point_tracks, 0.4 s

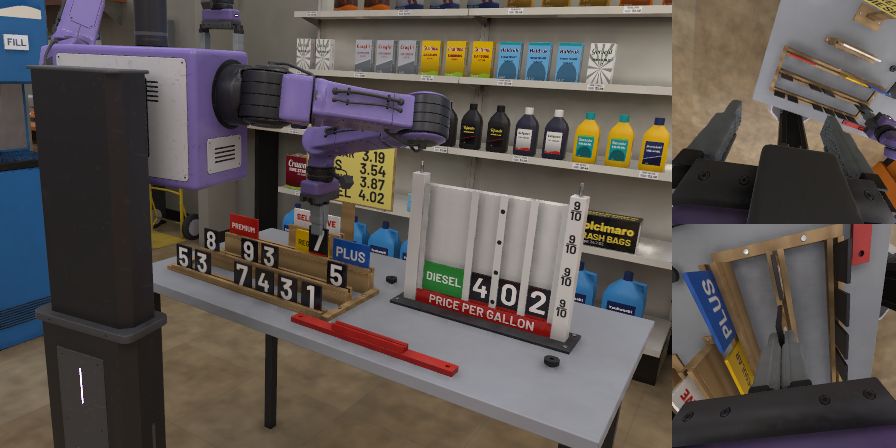R -42 12 1441, -4 96 27, -58 20 -79, 5. L -312 -455 1626, -4 97 26, 91 14 -39, 94. Base. Camera 558, 4 -96 -26
0: (319.4, 179.4, 1.408)
1: (321.0, 227.1, 1.451)
2: (314.7, 229.2, 1.430)
10: (220.2, 9.6, 1.595)
11: (238.2, 56.8, 1.603)
12: (203.4, 55.4, 1.648)
base: (0.000, 0.000, 0.000)

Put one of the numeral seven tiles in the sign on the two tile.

0: (352.5, 143.6, 1.354)
1: (353.2, 194.3, 1.396)
2: (347.1, 196.0, 1.376)
10: (220.3, 9.4, 1.594)
11: (238.3, 56.7, 1.603)
12: (203.5, 55.2, 1.648)
